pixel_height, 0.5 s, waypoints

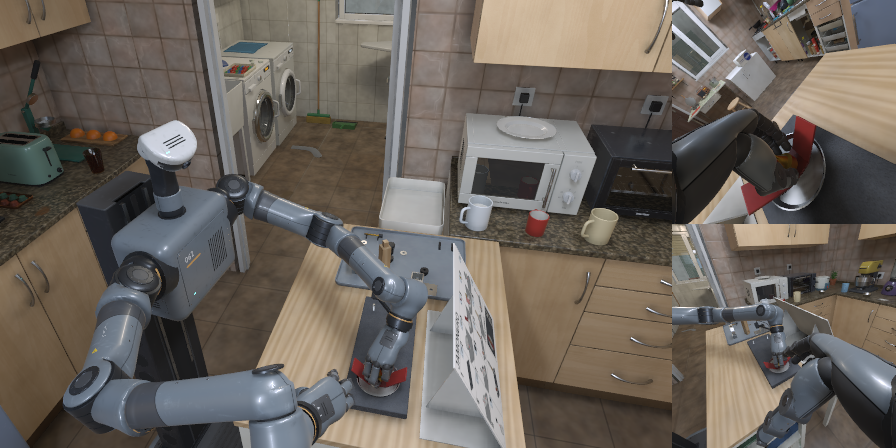R -52 707 498, -32 76 56, 87 0 49, 96, tips 17 -13 122, 29 106 123, 6 107 125, -18 107 121. L 102 949 728, 0 100 0, 55 0 84, 26, tips 18 -25 123, 25 -68 124, 6 -69 125, -13 -41 65. Base. Camera 1005, 0 56 83, 100 0 0

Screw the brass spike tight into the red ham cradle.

R307393299t500500500i500500500m500500500r500500500 L377372055501419500501t499499500i500500500m500502500r500500500 B500500500
